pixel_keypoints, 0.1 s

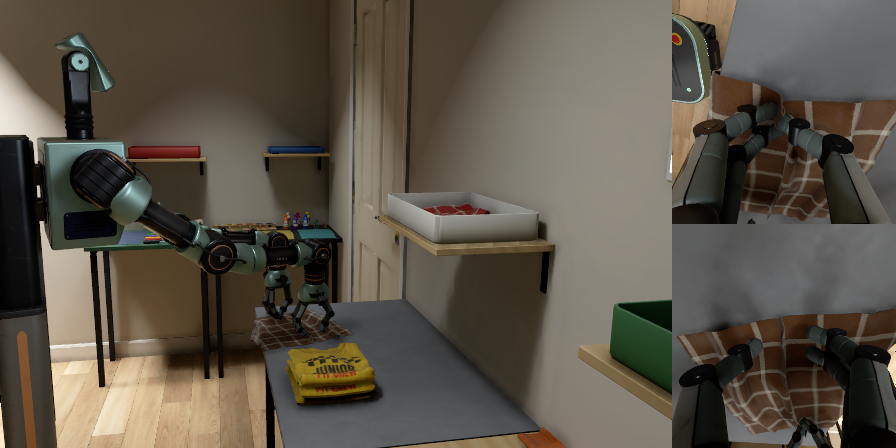R -68 306 1742, -4 97 26, -92 6 -39, 44, tips 0 -31 145, 12 31 146, -12 30 146. L -182 291 1939, 4 99 11, 82 -10 56, 0, tips 0 2 144, 12 -14 143, -12 -6 148. Base. Camera 1413, 1 -98 -18

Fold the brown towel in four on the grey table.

R477597500488652501465658499t500499500i500501500m500501500 L441580500446633500441635500t500478486i500508497m500524488 B500500500
